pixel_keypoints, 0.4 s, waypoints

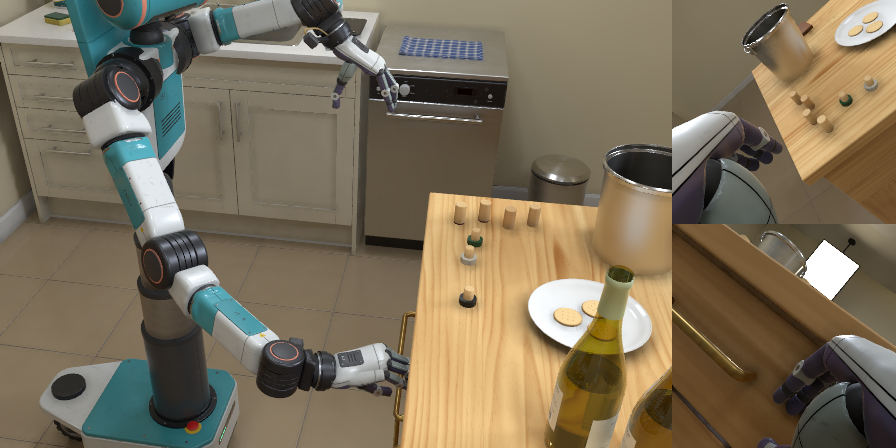R 106 279 1247, 63 59 51, 76 -61 -22, 31, tips 15 25 122, 21 71 123, 4 71 123, -12 72 120, -28 74 108. L 58 -242 1441, -1 85 53, -99 -10 14, 93, tips 15 10 122, 21 -103 119, 4 -105 123, -13 -106 119, -28 -102 98. Camera 940, 1 -85 -53

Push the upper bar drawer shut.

R520683500551747500573722500t500500500i500500500m500501500r499502500l499501500 L529234500
